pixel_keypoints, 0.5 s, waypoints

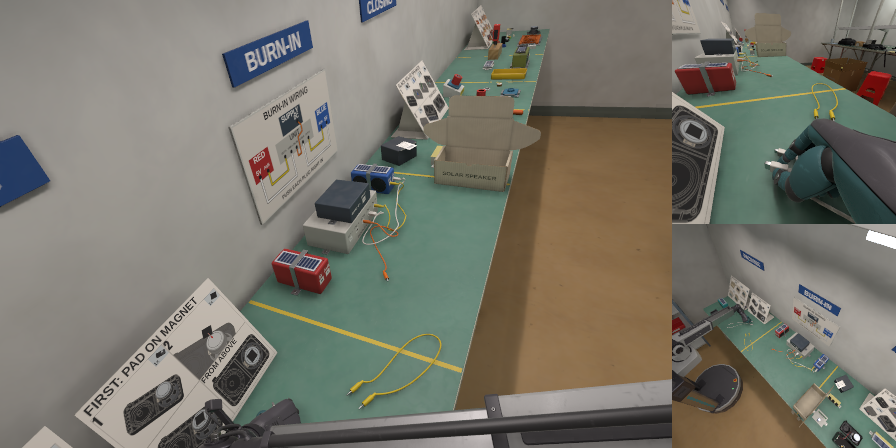R -129 404 786, -21 41 89, 87 -33 36, 0, tips 16 44 121, 17 61 122, 6 36 82, -8 28 68, -17 30 59. Base. Camera 785, -15 -80 -58

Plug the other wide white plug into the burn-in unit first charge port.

R465753447t500512495i500488497m500499495r500500495l500501498 B500500500
